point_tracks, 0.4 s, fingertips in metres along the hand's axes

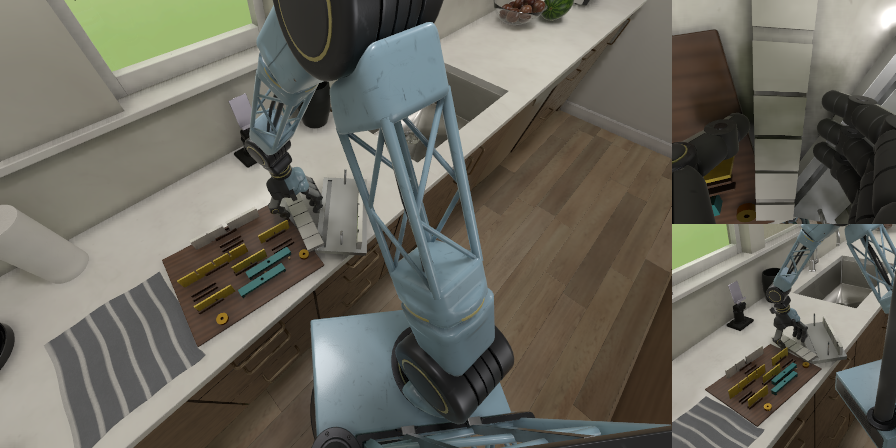R -120 -54 903, 15 49 86, 90 -43 9, 69, tips 0 -47 175, 30 45 178, 0 45 178, -30 45 178. Camera 1677, 0 -56 -83
0: (286.9, 183.8, 0.800)
1: (285.6, 212.2, 0.899)
2: (310.4, 200.5, 0.907)
3 thumb: (0.000, -0.047, 0.175)
4 index: (0.030, 0.045, 0.178)
5 middle: (0.000, 0.045, 0.178)
6 ring: (-0.030, 0.045, 0.178)

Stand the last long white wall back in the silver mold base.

0: (289.8, 182.8, 0.802)
1: (288.0, 211.3, 0.901)
2: (312.9, 199.6, 0.909)
